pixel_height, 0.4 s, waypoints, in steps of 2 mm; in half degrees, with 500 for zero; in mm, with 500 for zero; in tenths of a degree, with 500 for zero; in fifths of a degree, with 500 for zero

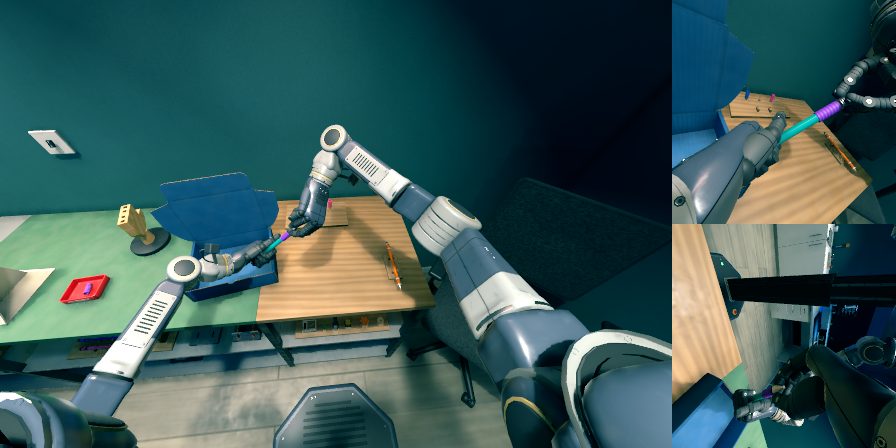R -108 439 377, -73 68 -8, 25 16 -96, 5, tips 16 35 125, 24 58 126, 6 51 124, -10 43 56, -22 42 51. L -158 562 353, 87 48 -11, -9 -6 -99, 0, tips 54 -100 78, 22 -46 57, 6 -43 53, -12 -41 49, -28 -39 52. Base. Head -5 48. Camera 1482, 0 74 67, 100 0 0

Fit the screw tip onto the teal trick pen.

R292228521479519498495t499509497i499493497m501501500r500500500l501499501 L281261460499500500500t500500500i500500499m499498499r500498497l499500496 B500500500 E500500
